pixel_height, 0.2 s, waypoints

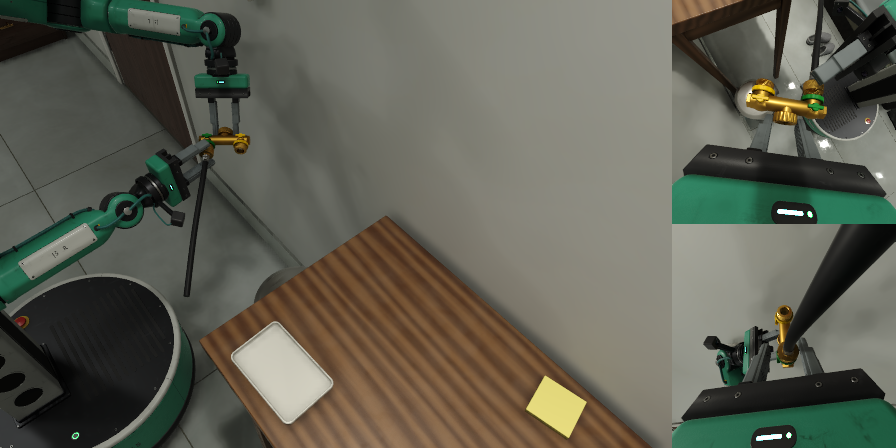R -281 768 803, 68 -2 73, 2 100 1, 42. L -247 767 877, -1 86 -51, -100 -3 -3, 33. Camera 891, 0 78 62, 100 0 0

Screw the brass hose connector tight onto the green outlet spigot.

R204153123501500488475 L225129125499500500485
